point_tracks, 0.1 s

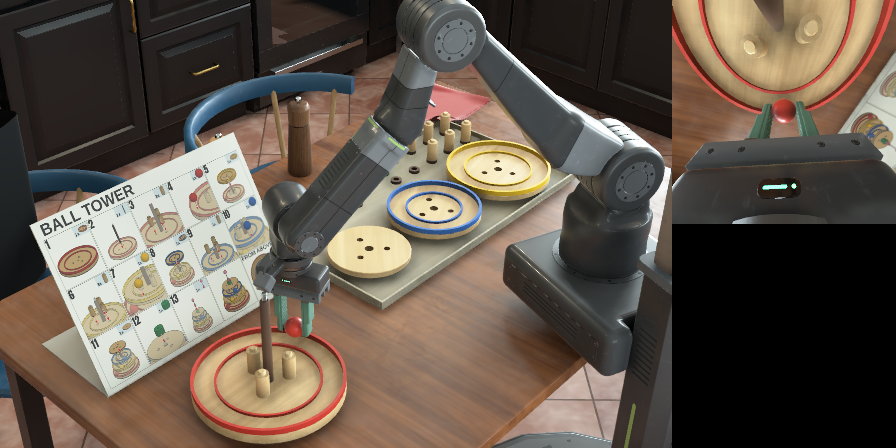R -69 168 1738, 1 84 54, -93 -20 32, 33. Base. Camera 1152, -1 -84 -55
0: (291.3, 264.8, 1.672)
1: (308.4, 327.5, 1.729)
2: (279.1, 320.1, 1.746)
base: (0.000, 0.000, 0.000)

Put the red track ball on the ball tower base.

0: (291.4, 265.6, 1.674)
1: (299.5, 326.0, 1.736)
2: (288.0, 323.1, 1.742)
